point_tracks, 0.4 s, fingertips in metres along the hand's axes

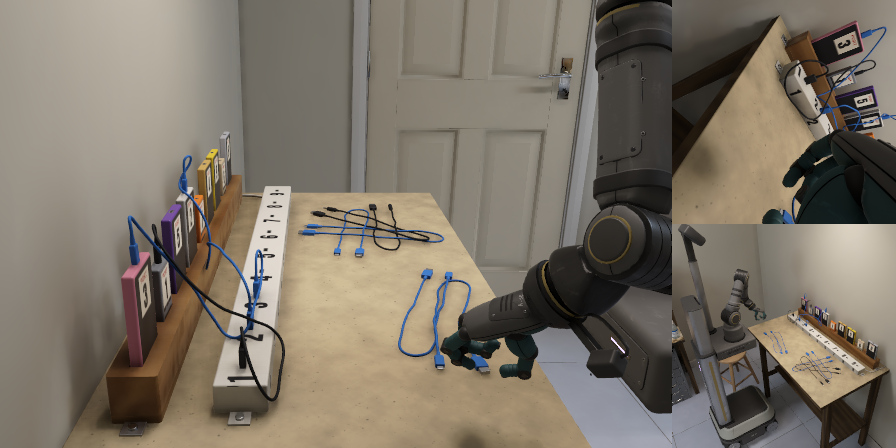R 160 156 664, 8 77 64, -95 -14 28, 14, tips 14 21 90, 14 58 91, 5 37 63. Base. Camera 1243, 1 -95 -33
0: (495.4, 291.6, 0.587)
1: (502.1, 373.8, 0.659)
2: (469.7, 367.2, 0.668)
3 thumb: (0.014, 0.021, 0.090)
4 index: (0.014, 0.058, 0.091)
5 middle: (0.005, 0.037, 0.063)
base: (0.000, 0.000, 0.000)

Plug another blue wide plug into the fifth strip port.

0: (495.1, 290.1, 0.589)
1: (501.9, 372.4, 0.660)
2: (469.5, 365.8, 0.670)
3 thumb: (0.015, 0.020, 0.091)
base: (-0.001, -0.070, -0.001)
